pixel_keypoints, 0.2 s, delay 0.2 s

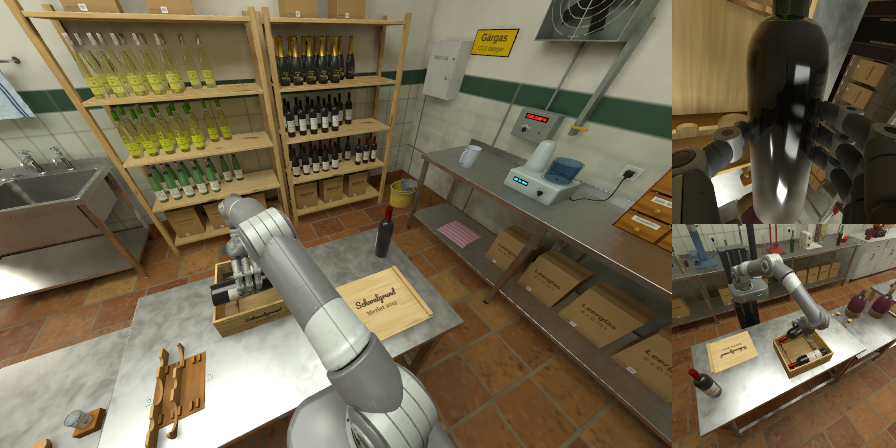R -323 216 819, 13 99 8, 48 1 -88, 69, tips 0 -48 176, 30 44 178, 0 44 179, -30 44 179. Base. Camera 892, 0 -77 -64

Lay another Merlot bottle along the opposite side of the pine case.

R403541539411585517408590528t500530493i500484497m500484497r500484497 B500500500
